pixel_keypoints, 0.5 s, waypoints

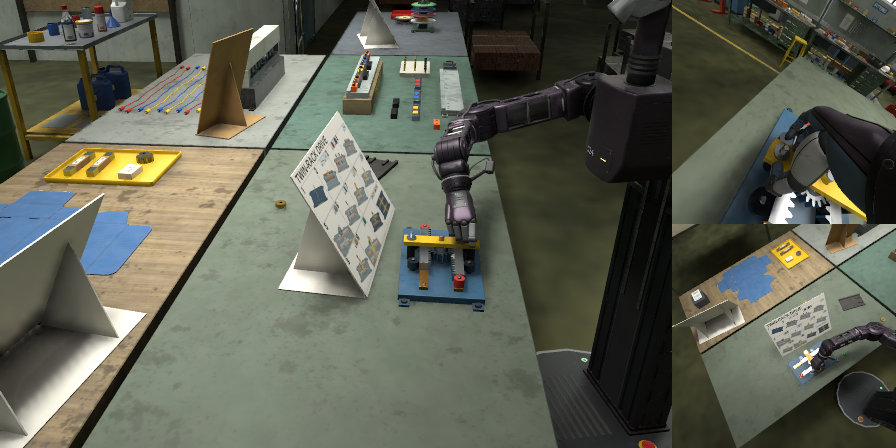R 298 40 1365, 26 87 42, -14 46 -87, 21, tips 14 16 91, 14 63 92, 6 36 62, -8 34 55, -18 33 49. Base. Camera 739, -2 -89 -46

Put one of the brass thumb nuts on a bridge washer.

R641421479636492482637503486t500499500i500500500m500500500r500500500l500500500 B500500500
